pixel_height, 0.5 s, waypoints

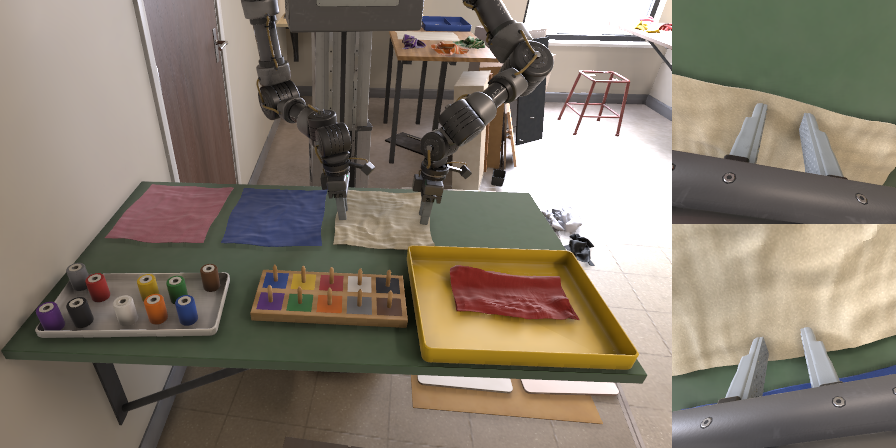R 28 647 1033, 14 99 -1, -9 0 -100, 34. L 245 646 1014, -7 100 0, -9 0 -100, 34. Base. Camera 664, 1 55 83, 100 -1 0

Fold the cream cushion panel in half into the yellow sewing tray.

R342212012500500500490 L423216012500500500493 B500500500
